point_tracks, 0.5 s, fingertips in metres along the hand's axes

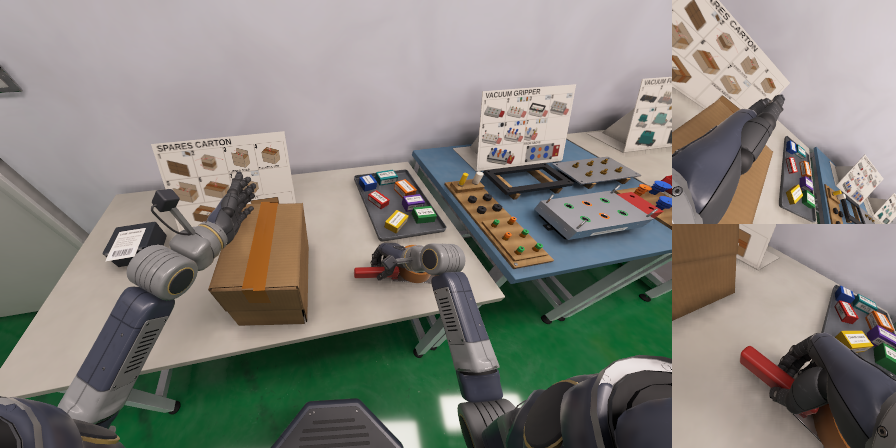R 126 140 711, -26 71 66, -27 -71 65, 17, tips 16 29 125, 21 63 125, 4 59 122, -12 56 120, -27 59 109. L -142 -57 521, 86 -30 41, 51 49 -71, 28, tips 55 -104 74, 27 -143 97, 4 -150 106, -18 -144 97, -40 -123 85. Base. Head -3 47. Camera 1408, 0 -68 -73
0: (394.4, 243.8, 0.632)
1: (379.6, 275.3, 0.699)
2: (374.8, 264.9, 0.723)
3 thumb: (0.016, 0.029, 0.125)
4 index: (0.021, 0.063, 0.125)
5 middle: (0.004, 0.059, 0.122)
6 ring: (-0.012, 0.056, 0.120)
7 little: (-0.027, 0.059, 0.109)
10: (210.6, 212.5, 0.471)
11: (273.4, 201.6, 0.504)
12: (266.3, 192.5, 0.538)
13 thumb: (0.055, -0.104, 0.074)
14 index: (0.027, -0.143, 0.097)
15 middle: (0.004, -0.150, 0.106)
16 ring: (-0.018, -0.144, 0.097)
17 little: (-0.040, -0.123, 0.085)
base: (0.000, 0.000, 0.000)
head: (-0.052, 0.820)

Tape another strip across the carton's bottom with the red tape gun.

0: (394.2, 243.6, 0.633)
1: (381.1, 278.6, 0.691)
2: (373.3, 261.9, 0.731)
3 thumb: (0.015, 0.015, 0.124)
4 index: (0.022, 0.077, 0.126)
5 middle: (0.004, 0.075, 0.124)
6 ring: (-0.012, 0.073, 0.121)
7 little: (-0.028, 0.075, 0.109)
10: (210.6, 212.5, 0.471)
11: (273.3, 201.6, 0.504)
12: (266.3, 192.5, 0.538)
13 thumb: (0.056, -0.104, 0.074)
15 middle: (0.004, -0.153, 0.102)
